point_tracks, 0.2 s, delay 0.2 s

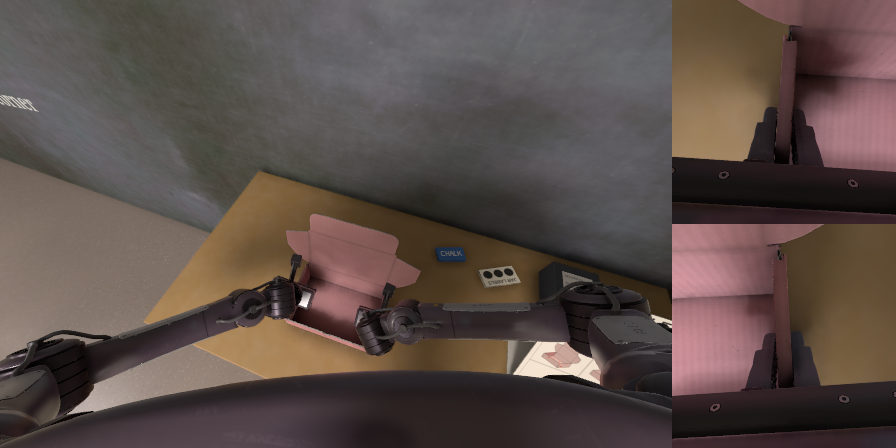R 124 252 766, 21 14 97, 95 21 -23, 12. L -102 185 811, 10 9 99, 94 31 -13, 13. Base. Camera 803, 0 -57 -82
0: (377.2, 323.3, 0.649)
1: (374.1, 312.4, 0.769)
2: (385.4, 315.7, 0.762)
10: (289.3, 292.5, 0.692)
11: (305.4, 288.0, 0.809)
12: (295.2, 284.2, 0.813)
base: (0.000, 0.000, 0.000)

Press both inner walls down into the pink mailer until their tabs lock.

0: (375.4, 324.6, 0.654)
1: (375.1, 312.0, 0.774)
2: (385.9, 315.2, 0.765)
10: (292.9, 298.3, 0.709)
11: (305.9, 290.8, 0.828)
12: (296.0, 286.9, 0.830)
